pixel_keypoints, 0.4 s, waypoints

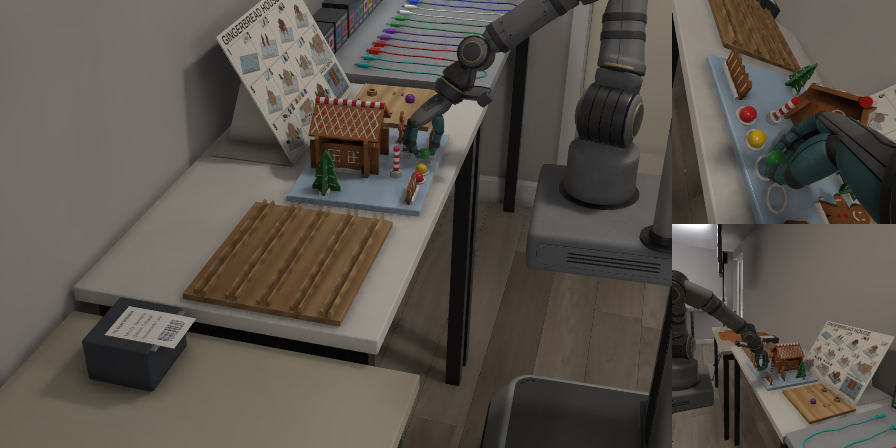R 178 -146 1914, 3 86 51, -97 15 -21, 16, tips 13 25 105, 18 54 105, 3 53 105. Base. Camera 1734, -2 -86 -51

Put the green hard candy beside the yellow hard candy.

R588311502592392501581395503t500506499i499496499m500498499
